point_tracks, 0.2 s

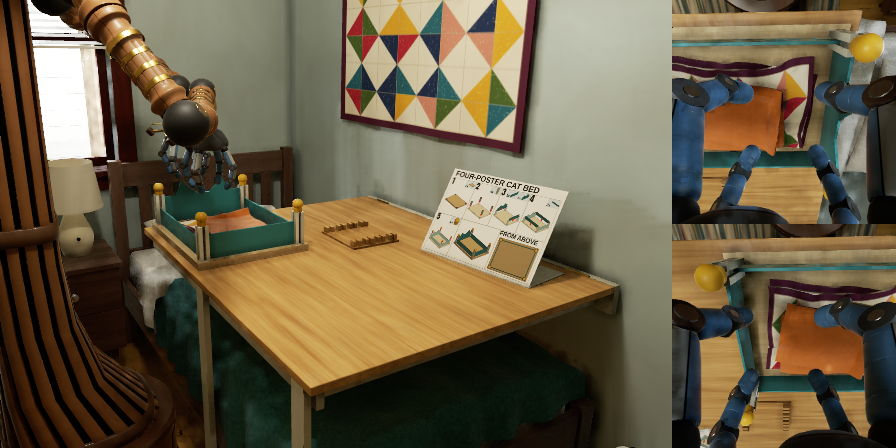R -398 -129 1824, 1 95 30, 24 -30 93, 95, tips 0 -58 179, 57 0 179, 0 57 179, -57 0 179. L -525 -190 2022, 2 95 30, -97 -6 23, 95, tips 0 58 179, 57 0 179, 0 -57 179, -57 0 179. Base. Camera 645, 2 -96 -29
0: (205.8, 144.4, 1.787)
1: (200.7, 186.6, 1.770)
2: (216.7, 178.1, 1.877)
3: (0.000, -0.058, 0.179)
4: (0.057, 0.000, 0.179)
5: (0.000, 0.057, 0.179)
6: (-0.057, 0.000, 0.179)
10: (181.9, 134.5, 1.986)
11: (170.2, 168.2, 2.035)
12: (200.3, 169.3, 2.008)
13: (0.000, 0.058, 0.179)
14: (0.057, 0.000, 0.179)
15: (0.000, -0.057, 0.179)
16: (-0.057, 0.000, 0.179)
base: (0.000, 0.000, 0.000)

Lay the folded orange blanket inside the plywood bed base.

0: (206.4, 142.3, 1.785)
1: (198.7, 185.1, 1.755)
2: (218.1, 175.7, 1.885)
3: (0.000, -0.069, 0.179)
4: (0.070, 0.000, 0.179)
5: (0.000, 0.070, 0.179)
6: (-0.070, 0.000, 0.179)
10: (182.5, 132.4, 1.986)
11: (166.9, 165.8, 2.037)
12: (203.5, 167.8, 2.006)
13: (0.000, 0.070, 0.179)
14: (0.070, 0.000, 0.179)
15: (0.000, -0.070, 0.179)
16: (-0.070, 0.000, 0.179)
